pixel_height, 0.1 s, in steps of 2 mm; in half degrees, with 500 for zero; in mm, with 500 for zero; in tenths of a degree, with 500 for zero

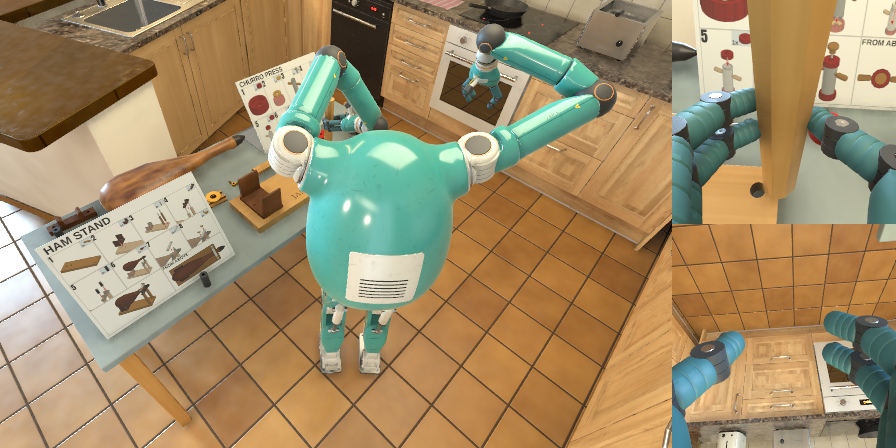R 488 610 1084, 28 91 30, -71 -2 71, 52, tips 0 -35 145, 12 34 146, -12 34 146. L 17 815 1251, -69 34 64, 68 2 73, 27, tips 0 22 145, 12 -22 146, -12 -22 147. Base. Camera 1788, 3 75 66, 100 -5 0

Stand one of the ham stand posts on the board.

R480099589500500500501t500500500i500500500m500500500 L327120485500500500485t500477491i500517493m500519494 B500500500
